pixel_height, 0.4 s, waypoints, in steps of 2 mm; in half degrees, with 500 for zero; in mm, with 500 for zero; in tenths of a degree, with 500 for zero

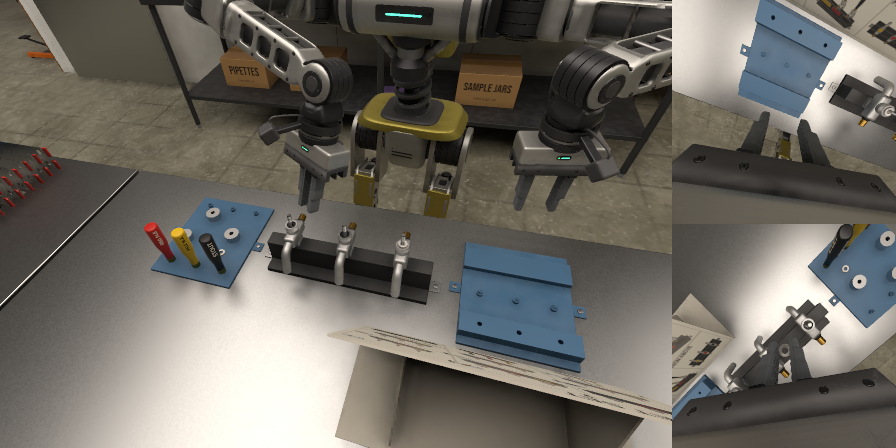R -82 449 475, -24 95 -21, -65 0 76, 15. L 292 441 437, 0 100 0, -99 0 12, 40. Base. Camera 1498, -6 73 68, 100 8 0

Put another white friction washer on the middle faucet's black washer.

R340213514500505500485 L535201528500500500500 B500500500
